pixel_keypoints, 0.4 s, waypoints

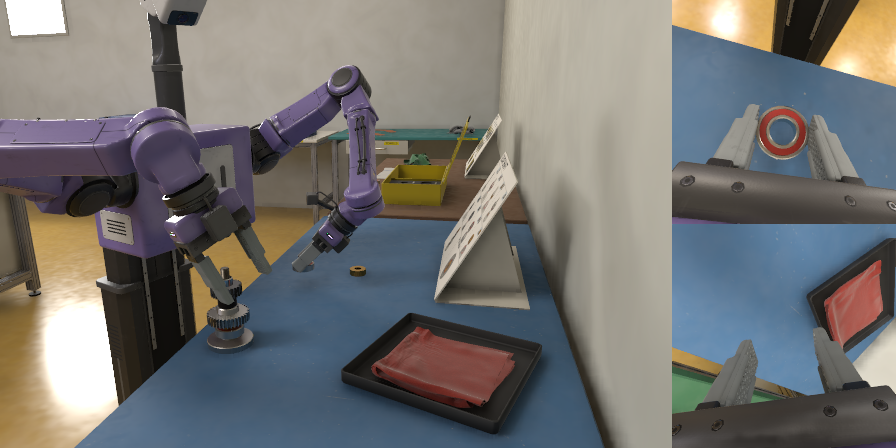R -129 77 730, 41 84 36, 69 -55 47, 58. L -78 85 1227, -67 67 31, 17 -27 95, 50. Base. Camera 466, -2 -96 -27

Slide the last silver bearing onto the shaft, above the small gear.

R363473499384608499428558499 L483470377446524372441537372 B500500500
